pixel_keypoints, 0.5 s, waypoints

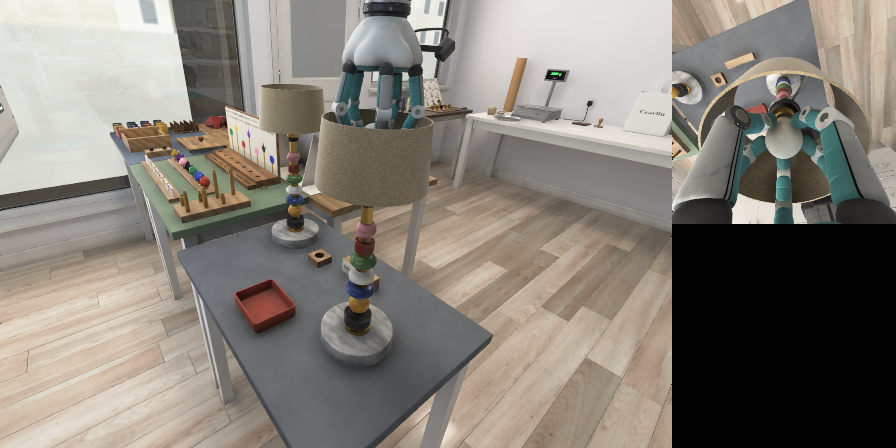R 58 -131 472, -4 88 47, -57 37 -73, 39, tips 0 -28 147, 26 -9 147, 16 22 147, -17 22 146, -26 -9 146. Base. Camera 528, 4 -88 -48

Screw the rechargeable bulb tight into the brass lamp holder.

R545231501543362512532375490t500497500i504498500m502503500r498503500l496499500 B500500500
